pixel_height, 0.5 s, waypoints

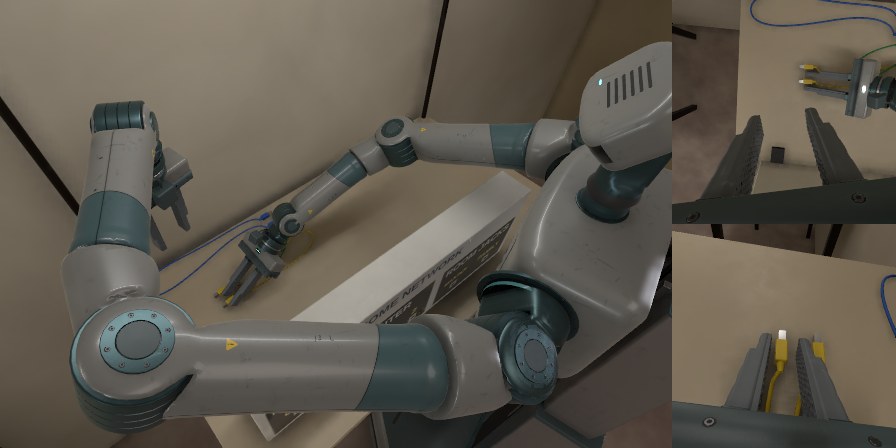R -278 976 539, -60 62 -51, -65 0 76, 27. L -311 623 478, -8 100 6, 59 0 81, 46. Base. Camera 997, 0 78 63, 100 0 0

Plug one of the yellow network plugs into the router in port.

R231296017500500500500 L170233374500500500500 B500500500
